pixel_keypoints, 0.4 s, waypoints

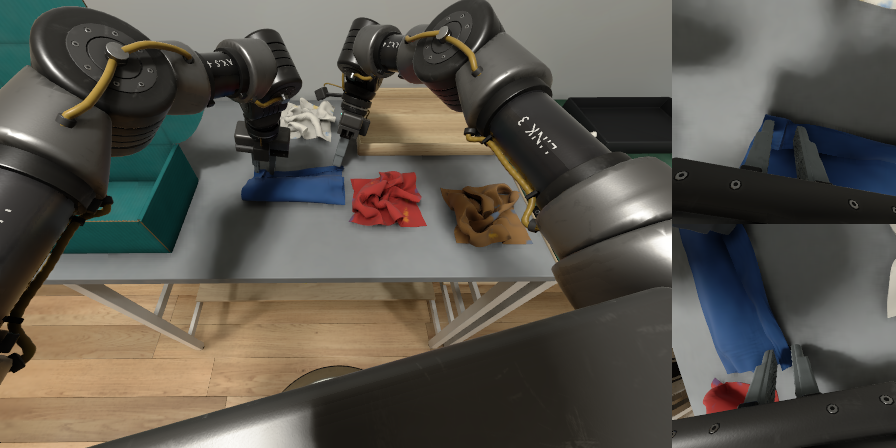R 5 -163 708, -29 82 49, 4 -50 86, 18. L -175 -138 688, -20 46 87, 98 9 18, 24. Base. Head -14 55. Camera 514, 0 -57 -82

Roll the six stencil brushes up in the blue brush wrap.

R519308430505389454505379453 L423346417435404435416402434 B500500500
